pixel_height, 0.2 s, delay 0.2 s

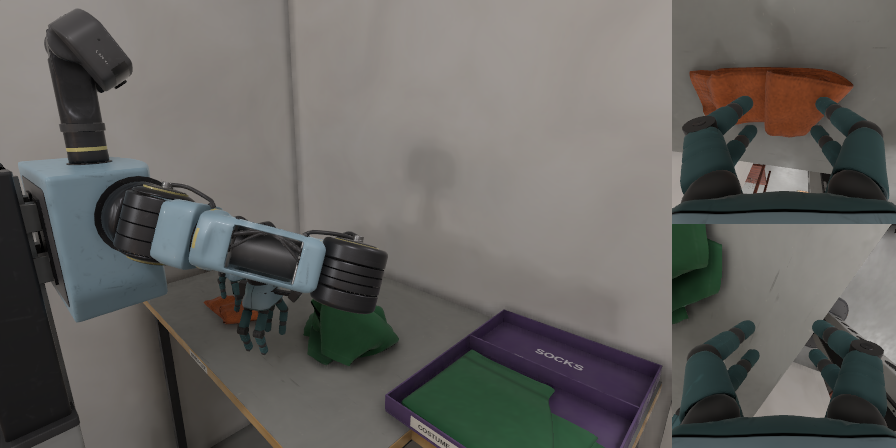R -163 458 738, 0 100 0, -36 0 -93, 59, tips 19 -38 131, 19 37 131, -19 37 131, -19 -37 131. L -309 516 1037, -10 99 11, 65 15 -74, 65, tips 18 41 131, 19 -40 131, -19 -40 131, -19 40 131. Base. Camera 574, -1 27 96, 100 3 0

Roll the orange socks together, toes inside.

R265336116500500500501t500500500i500500500m500500500r500500500 L236298059502500501501t500500500i500499500m500499500r500501500 B500500500
